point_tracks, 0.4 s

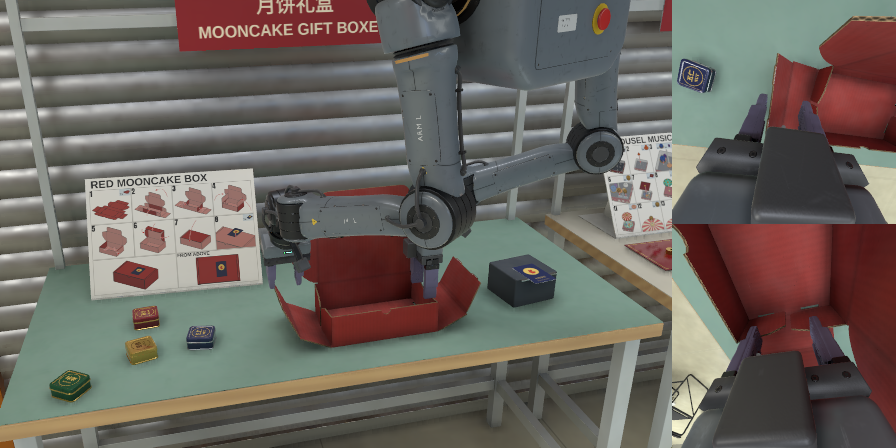R 199 139 1504, 1 93 37, -24 -35 90, 70. L -110 117 1411, -7 72 69, 97 -12 22, 46. Base. Camera 775, -1 -93 -37
0: (424.2, 235.2, 1.460)
1: (429.6, 292.7, 1.464)
2: (415.4, 275.4, 1.545)
10: (284.7, 238.1, 1.328)
11: (299.0, 275.6, 1.418)
12: (268.3, 279.8, 1.404)
base: (0.000, 0.000, 0.000)

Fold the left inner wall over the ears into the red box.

0: (425.0, 238.3, 1.462)
1: (430.2, 295.6, 1.467)
2: (416.0, 277.9, 1.548)
10: (251.7, 269.8, 1.318)
11: (274.3, 293.2, 1.425)
12: (237.4, 300.0, 1.414)
